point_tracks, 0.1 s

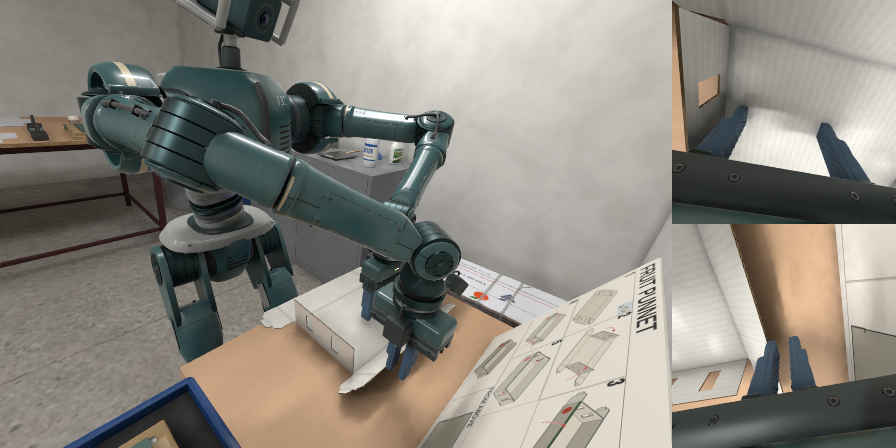R 98 222 487, -10 90 42, 69 37 -62, 13. L 95 178 681, -9 91 41, -72 22 -66, 78. Base. Camera 1274, 9 -91 -41
0: (413.8, 303.8, 0.436)
1: (389.3, 357.8, 0.497)
2: (406.5, 371.4, 0.477)
10: (387.3, 257.0, 0.632)
11: (363.9, 313.6, 0.649)
12: (391.8, 295.9, 0.713)
base: (0.000, 0.000, 0.000)

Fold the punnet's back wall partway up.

0: (411.2, 301.5, 0.441)
1: (380.1, 348.1, 0.510)
2: (396.7, 363.3, 0.490)
10: (387.3, 261.3, 0.638)
11: (363.9, 317.3, 0.654)
12: (391.5, 299.5, 0.719)
